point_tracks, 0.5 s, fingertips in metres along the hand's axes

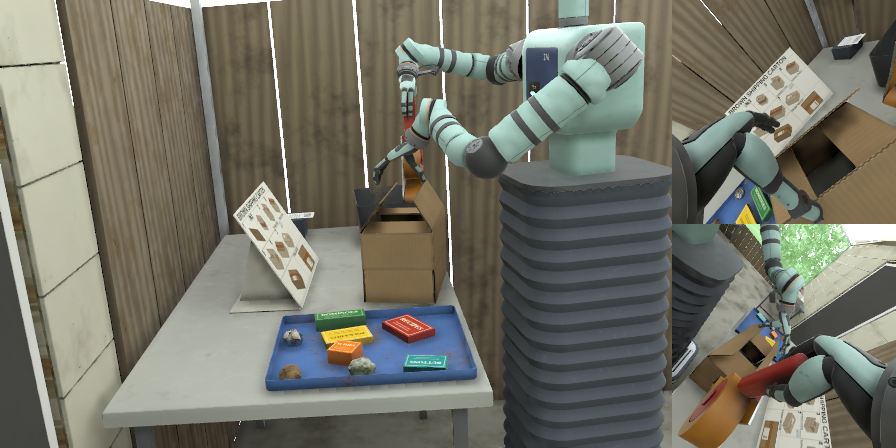R 211 -321 2009, 1 99 17, -26 16 -95, 17, tips 14 23 105, 19 52 105, 4 54 105. L 168 -112 1814, 11 92 38, 97 -1 -26, 81, tips 13 21 98, 18 -99 99, 3 -99 100. Base. Camera 660, -8 -96 -25
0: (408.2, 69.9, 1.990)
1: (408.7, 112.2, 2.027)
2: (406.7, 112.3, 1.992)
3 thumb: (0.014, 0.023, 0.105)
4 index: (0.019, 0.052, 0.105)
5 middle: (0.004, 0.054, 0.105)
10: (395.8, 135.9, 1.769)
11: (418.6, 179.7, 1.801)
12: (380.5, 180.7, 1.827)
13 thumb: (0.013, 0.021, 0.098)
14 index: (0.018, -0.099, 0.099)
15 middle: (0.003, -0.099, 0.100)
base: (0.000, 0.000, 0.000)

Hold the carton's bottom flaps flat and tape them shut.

0: (408.5, 69.3, 1.989)
1: (408.6, 111.7, 2.019)
2: (407.4, 111.7, 1.999)
3 thumb: (0.017, 0.049, 0.095)
4 index: (0.017, 0.035, 0.098)
5 middle: (0.004, 0.047, 0.102)
10: (394.9, 136.1, 1.767)
11: (417.7, 180.0, 1.800)
12: (379.7, 181.0, 1.826)
15 middle: (0.003, -0.100, 0.100)
